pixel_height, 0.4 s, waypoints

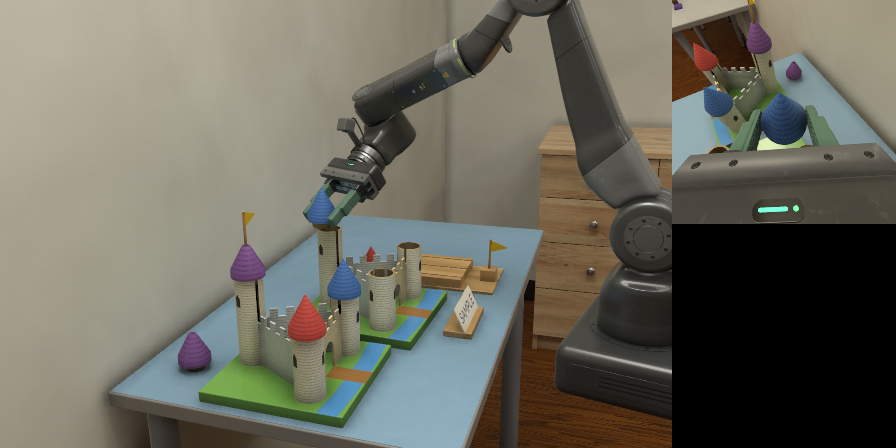R -37 363 1230, -60 54 -59, -71 0 71, 52. Base. Camera 566, -1 30 96, 100 3 0

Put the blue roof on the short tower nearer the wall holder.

R393212187500530499499 B500500500
